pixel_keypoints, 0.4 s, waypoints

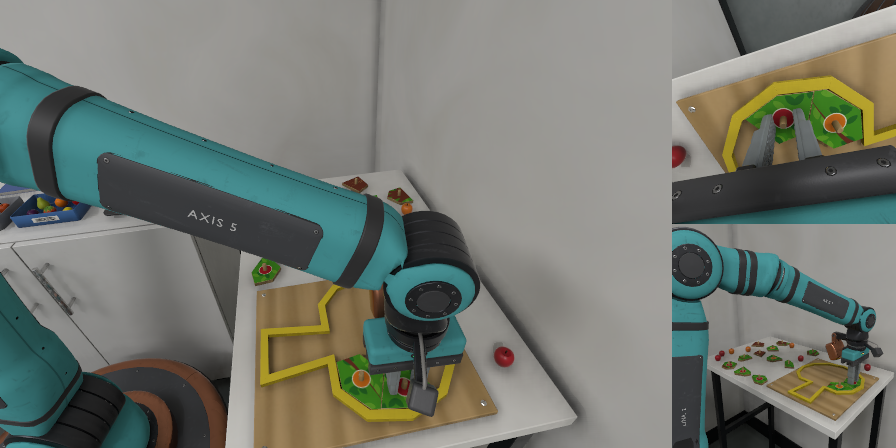R 94 218 456, 3 80 60, -99 10 -7, 22. Base. Camera 483, -4 -80 -60

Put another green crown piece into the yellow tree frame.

R569612519 B500500500
